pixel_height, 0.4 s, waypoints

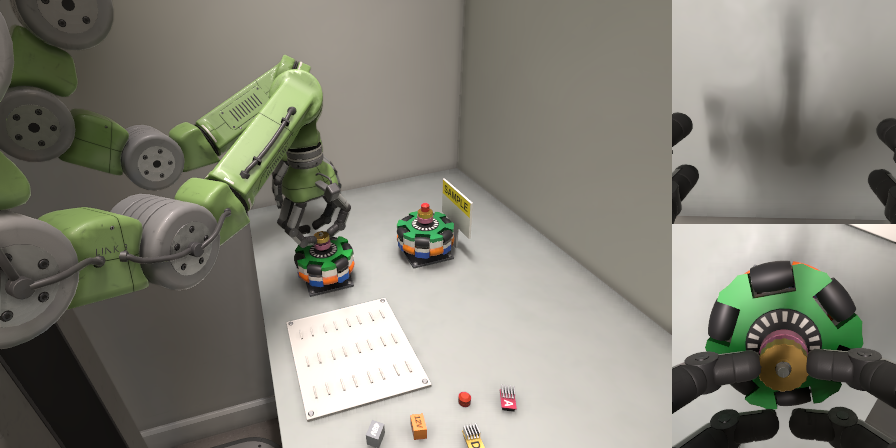R -78 426 674, 0 100 0, -83 0 -56, 22, tips 19 -19 130, 18 19 130, -18 10 128, -18 -11 127. L -110 438 880, 0 100 0, -97 0 -24, 113, tips 18 65 147, 18 -65 147, -18 -65 147, -18 65 146. Base. Camera 513, -5 51 86, 99 10 0

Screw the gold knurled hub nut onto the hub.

R324235087500604500485t500506498i500490496m500500500r500500500 L306193075500501500501t500501500i500500500m500500500r500501500 B500500500
